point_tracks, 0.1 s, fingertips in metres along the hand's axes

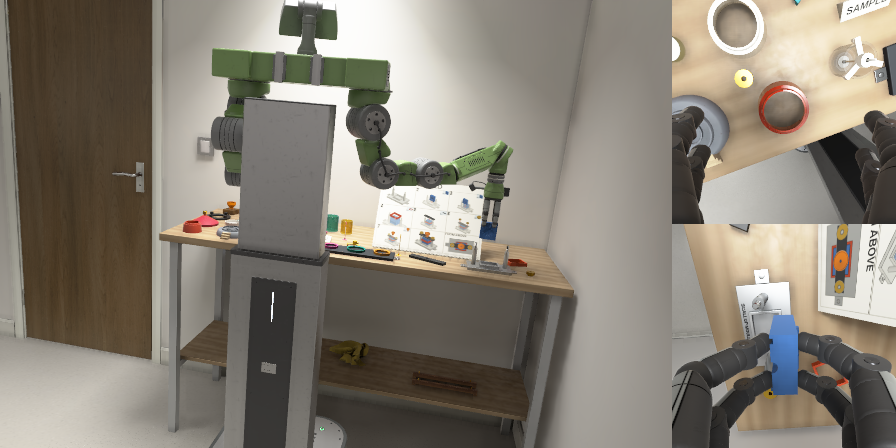R 560 -5 1900, -8 97 23, 25 -20 95, 17, tips 18 -16 146, 18 17 146, -18 17 146, -18 -16 146. L -252 -92 2017, 4 97 25, 84 10 -53, 126, tips 18 74 147, 18 -74 147, -18 -74 147, -18 74 147. Base. Camera 544, 8 -97 -22
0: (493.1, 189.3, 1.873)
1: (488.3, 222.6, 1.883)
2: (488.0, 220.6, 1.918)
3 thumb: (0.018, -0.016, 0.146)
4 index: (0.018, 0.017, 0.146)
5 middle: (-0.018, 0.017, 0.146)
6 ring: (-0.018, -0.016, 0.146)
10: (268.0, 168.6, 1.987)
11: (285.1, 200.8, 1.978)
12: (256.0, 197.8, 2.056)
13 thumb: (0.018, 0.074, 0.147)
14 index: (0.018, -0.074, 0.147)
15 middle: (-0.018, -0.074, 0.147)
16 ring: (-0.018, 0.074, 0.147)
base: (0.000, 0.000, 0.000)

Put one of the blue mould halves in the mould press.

0: (498.5, 193.2, 1.853)
1: (493.9, 226.4, 1.869)
2: (493.4, 225.2, 1.890)
3 thumb: (0.018, -0.003, 0.141)
4 index: (0.018, -0.002, 0.138)
5 middle: (-0.018, -0.002, 0.138)
6 ring: (-0.018, 0.002, 0.139)
10: (267.9, 168.6, 1.987)
11: (284.9, 200.8, 1.978)
12: (255.9, 197.8, 2.056)
